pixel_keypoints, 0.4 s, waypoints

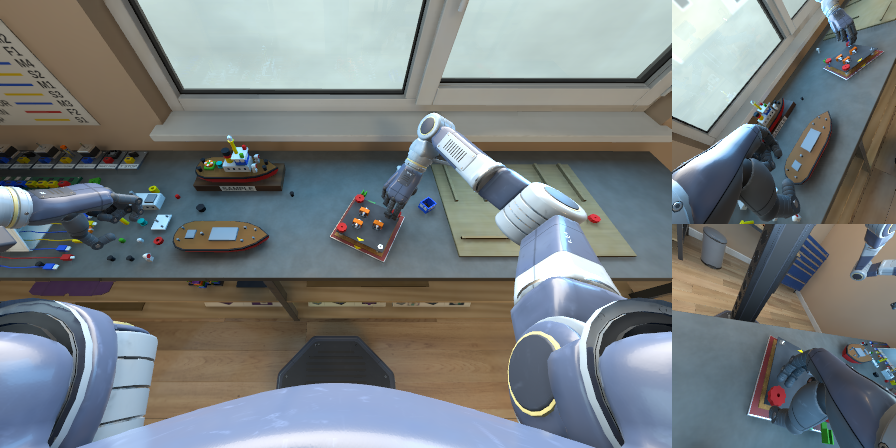R 186 -41 705, 0 54 84, -66 63 -41, 34, tips 15 22 125, 24 72 125, 6 71 125, -10 40 66, -21 39 60. L -420 12 467, 1 54 84, -48 74 -47, 21, tips 17 -22 107, 17 -72 108, 6 -43 74, -10 -40 66, -21 -39 60. Base. Head 0 57. Camera 632, 0 -54 -84

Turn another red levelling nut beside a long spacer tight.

R570439504564472501556486507t500504499i500498500m500498500r500500500l500500500 L232448499280521495301494502t500500500i500501501m500500501r500500500l501500500 B500500500 E502499
